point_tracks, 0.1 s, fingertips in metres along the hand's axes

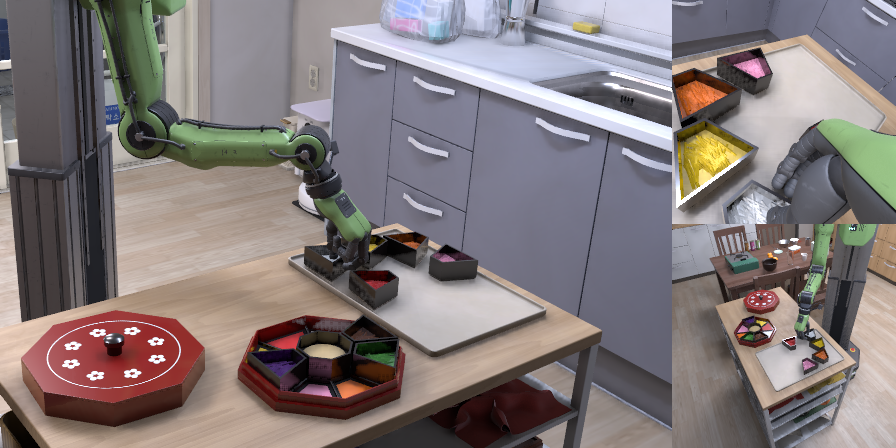R 11 60 1750, -19 77 61, 83 46 -33, 17, tips 15 31 125, 23 63 125, 6 63 125, -10 40 66. Base. Camera 788, 5 -92 -39
0: (354.6, 204.6, 1.677)
1: (332.7, 251.4, 1.756)
2: (349.6, 261.0, 1.744)
3 thumb: (0.015, 0.031, 0.125)
4 index: (0.023, 0.063, 0.125)
5 middle: (0.006, 0.063, 0.125)
6 ring: (-0.010, 0.040, 0.066)
base: (0.000, 0.000, 0.000)

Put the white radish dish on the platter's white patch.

0: (354.5, 204.6, 1.677)
1: (333.3, 251.8, 1.755)
2: (349.1, 260.8, 1.744)
3 thumb: (0.015, 0.034, 0.125)
4 index: (0.023, 0.060, 0.125)
5 middle: (0.006, 0.061, 0.125)
6 ring: (-0.010, 0.040, 0.065)
